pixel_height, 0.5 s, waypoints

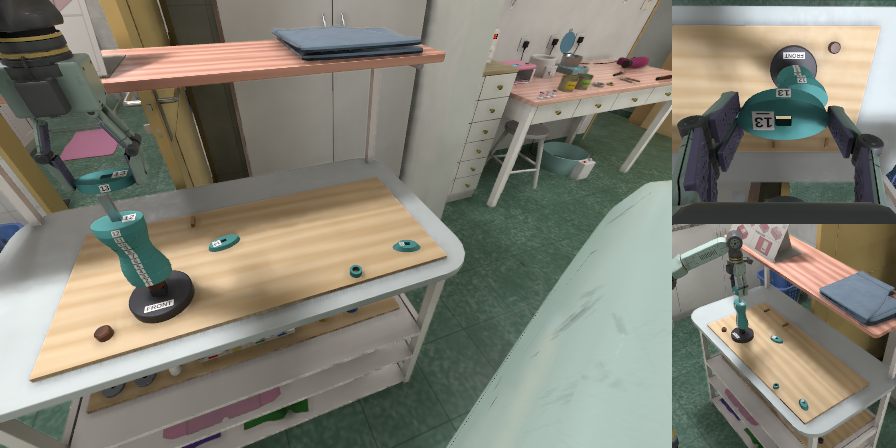R -331 223 374, -1 100 0, -94 -1 -34, 78. Base. Head -43 40. Camera 543, 0 64 76, 100 0 0

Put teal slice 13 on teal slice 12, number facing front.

R089175312501499500495 B500500500
